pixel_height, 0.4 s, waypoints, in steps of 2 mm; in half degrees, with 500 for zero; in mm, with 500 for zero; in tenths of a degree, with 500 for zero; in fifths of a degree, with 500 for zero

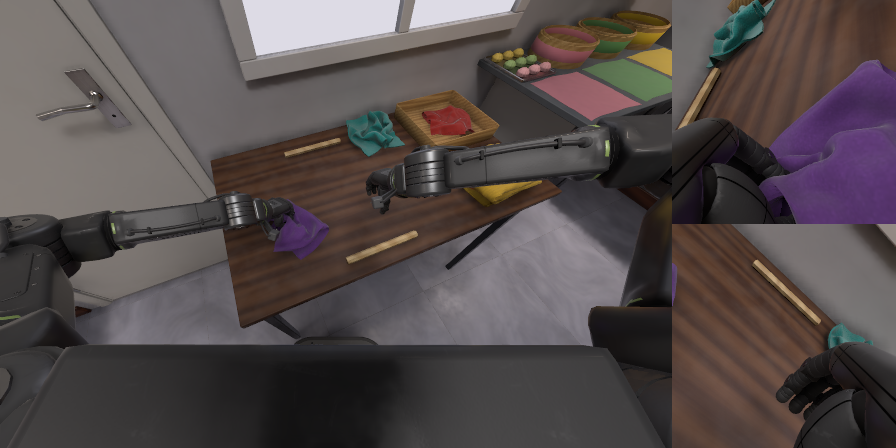R 100 437 341, 1 100 0, -35 0 94, 50, tips 13 8 104, 17 71 105, 3 71 105, -10 71 102, -23 72 92. L -146 564 359, 2 100 4, -51 4 -86, 5, tips 14 -28 103, 17 -45 104, 4 -46 104, -11 -44 103, -23 -46 92. Base. Head 0 58. Camera 1336, 0 85 53, 100 0 0

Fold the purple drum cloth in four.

R376200449500500500501t500500500i501501500r500500500l500499500 L286221384501500499495t500494499i500503499m500501500r500502499l500502500 B500500500 E500500
